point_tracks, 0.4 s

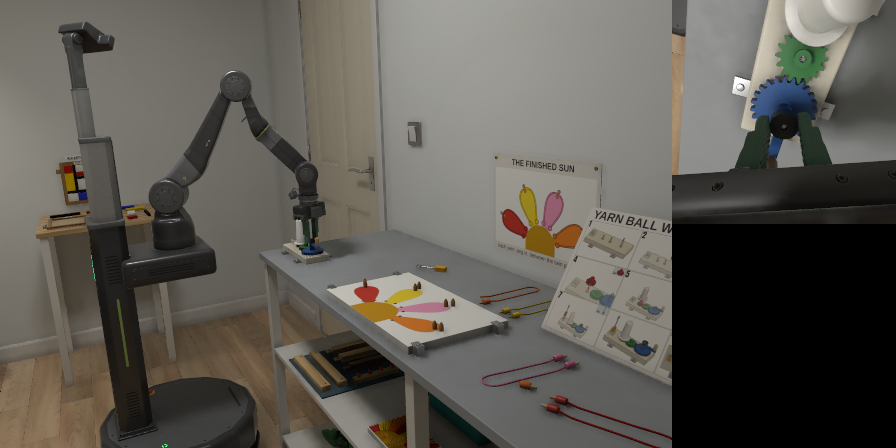R -84 49 1966, 6 97 22, 69 -20 69, 26. Base. Camera 551, -6 -97 -22
0: (307.8, 202.9, 1.940)
1: (305.5, 238.7, 1.950)
2: (315.3, 235.8, 1.982)
base: (0.000, 0.000, 0.000)

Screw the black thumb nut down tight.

0: (307.8, 203.1, 1.940)
1: (304.9, 237.7, 1.967)
2: (316.0, 237.0, 1.966)
